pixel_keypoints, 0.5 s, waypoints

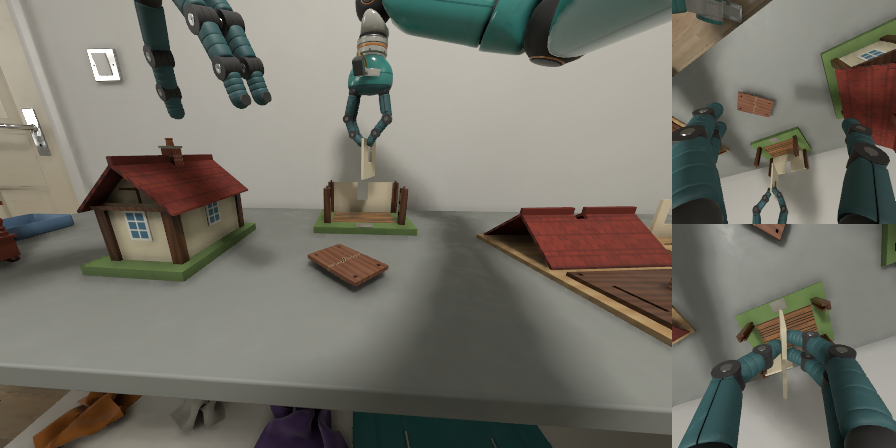R 66 -186 489, -3 94 33, -93 -14 34, 1, tips 0 -9 145, 12 9 146, -12 8 147. L -137 -131 233, 14 86 50, -82 -18 54, 126, tips 0 75 145, 12 -74 147, -12 -74 147. Base. Head -46 18. Camera 185, 0 -95 -31

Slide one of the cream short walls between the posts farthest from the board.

R495291578496379580489378566t500506498i500496498m500495498 L301097500 B500500500
